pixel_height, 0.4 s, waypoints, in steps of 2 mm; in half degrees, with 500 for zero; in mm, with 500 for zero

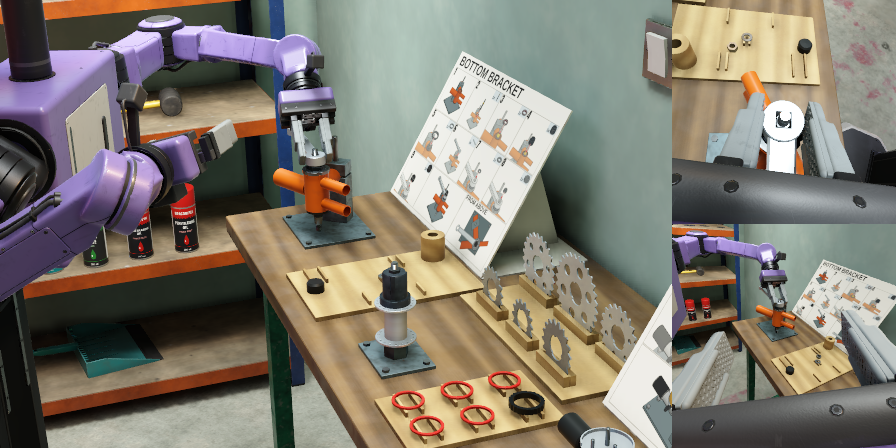R -196 430 1305, 26 7 96, 93 -29 -23, 94. L -60 623 1810, 14 61 -78, -99 0 -17, 34. Camera 1645, -1 38 92, 100 4 0

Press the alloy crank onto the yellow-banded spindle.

R189142608 L315159506500500500490
